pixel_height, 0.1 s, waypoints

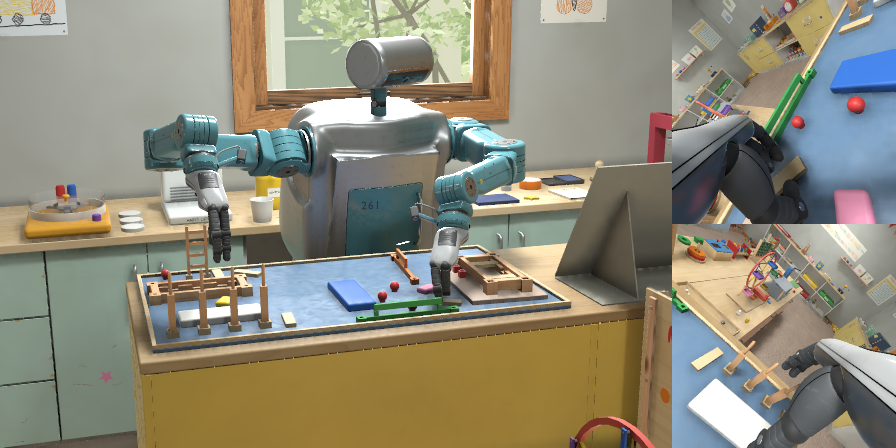R -223 442 1648, 0 100 1, 27 1 -96, 96, tips 15 -8 124, 24 103 125, 7 102 125. L 196 574 1721, 1 100 0, 23 0 97, 17, tips 17 -24 106, 17 -69 107, 6 -44 75. Base. Camera 591, 0 24 97, 100 1 0

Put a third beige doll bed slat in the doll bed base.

R217261119499500500483t500506500i500493500m500494500 L440303008500498501501t500500500i500500500m500500501 B500500500
